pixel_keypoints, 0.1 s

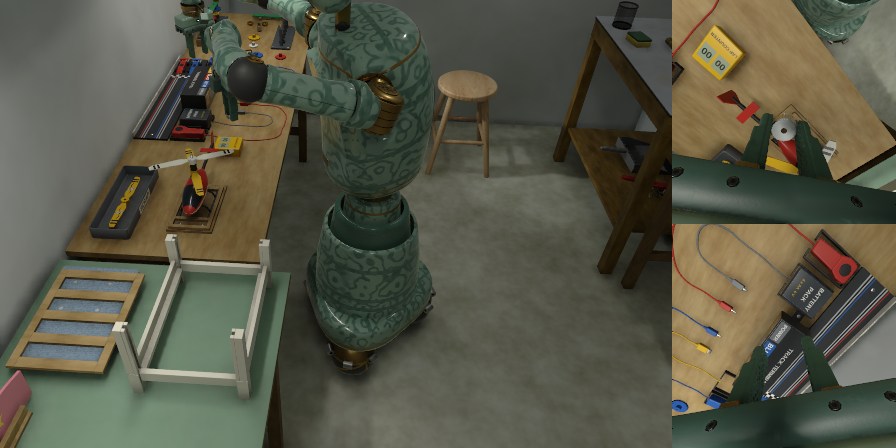R -430 -541 1823, -3 76 65, -70 45 -56, 38. L -282 -298 1566, -2 76 65, 51 57 -65, 26. Base. Camera 1768, 2 -76 -65

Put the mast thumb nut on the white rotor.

R358185500370238500355246500 L375286475385353479376345472 B500500500
